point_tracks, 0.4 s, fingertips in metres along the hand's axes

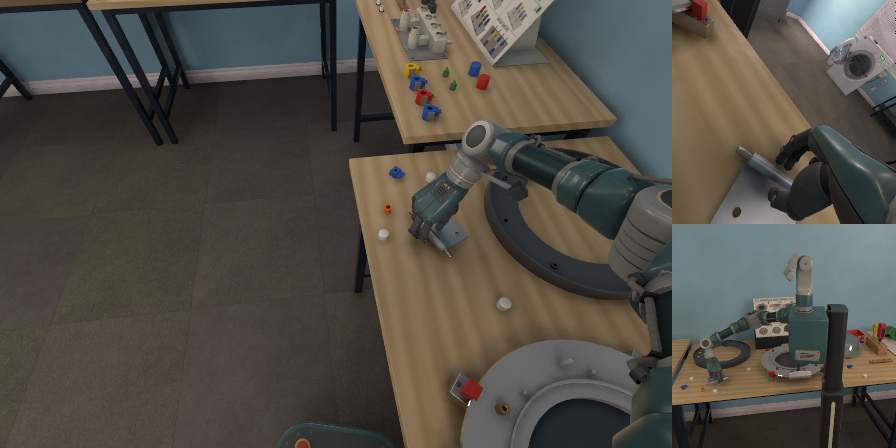R 213 15 742, 7 54 84, -86 46 -23, 30, tips 15 24 124, 23 69 125, 6 69 125, -10 41 66, -21 39 59. Base. Camera 1440, 0 -57 -82
0: (440.7, 197.2, 0.641)
1: (439.1, 224.5, 0.748)
2: (421.4, 235.0, 0.736)
3 thumb: (0.015, 0.024, 0.124)
4 index: (0.023, 0.069, 0.125)
5 middle: (0.006, 0.069, 0.125)
6 ring: (-0.010, 0.041, 0.066)
7 little: (-0.021, 0.039, 0.059)
base: (0.000, 0.000, 0.000)

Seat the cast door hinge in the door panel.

0: (439.9, 198.9, 0.646)
1: (438.4, 225.8, 0.752)
2: (420.8, 236.3, 0.741)
4 index: (0.023, 0.069, 0.126)
6 ring: (-0.010, 0.041, 0.067)
7 little: (-0.021, 0.040, 0.059)
